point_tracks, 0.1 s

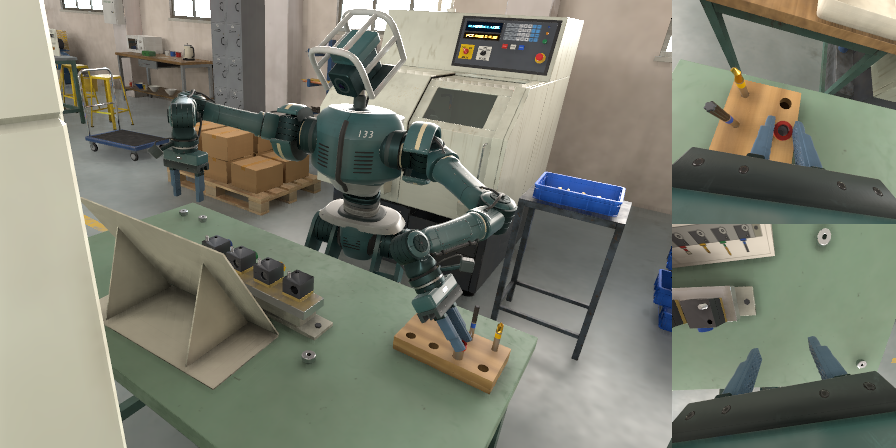R -396 -80 1218, -6 91 41, -91 -23 35, 66. L 246 229 889, 48 88 -2, -58 30 -76, 25. Base. Camera 631, 6 -91 -41
0: (184.2, 149.4, 1.168)
1: (200.3, 196.3, 1.202)
2: (175.0, 189.9, 1.233)
10: (430.6, 285.8, 0.891)
11: (456.0, 345.4, 0.872)
12: (464.5, 334.0, 0.906)
base: (0.000, 0.000, 0.000)

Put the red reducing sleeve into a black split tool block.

0: (184.2, 149.5, 1.168)
1: (200.3, 196.3, 1.202)
2: (175.0, 189.9, 1.232)
10: (431.1, 283.2, 0.889)
11: (457.7, 341.3, 0.874)
12: (464.0, 333.0, 0.899)
